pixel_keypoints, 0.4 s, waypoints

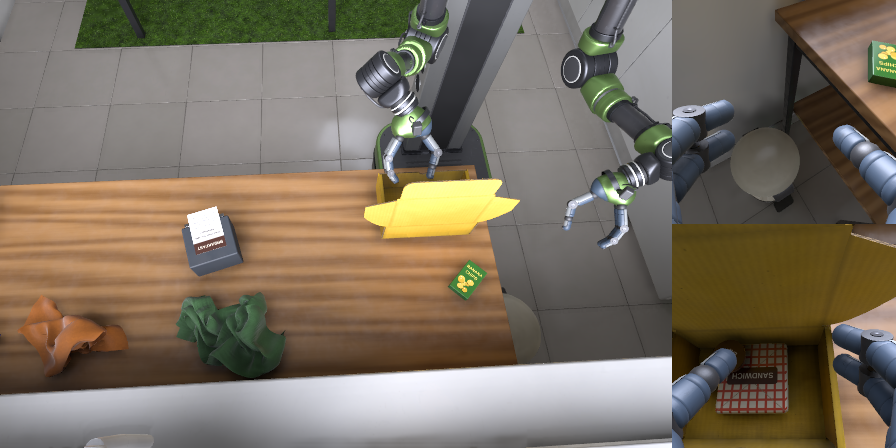R 177 -117 976, 7 94 34, -99 10 -5, 68, tips 0 -43 146, 12 42 147, -12 42 147. L 593 22 991, -40 88 26, -86 -46 24, 69, tips 0 44 145, 12 -42 147, -12 -42 147. Base. Camera 1040, 1 -40 -92

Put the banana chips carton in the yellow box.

R574346500594421500554427500t500499500i500500500m500500500 L707490490658532516693568508t500500500i500500500m500500500 B500500500
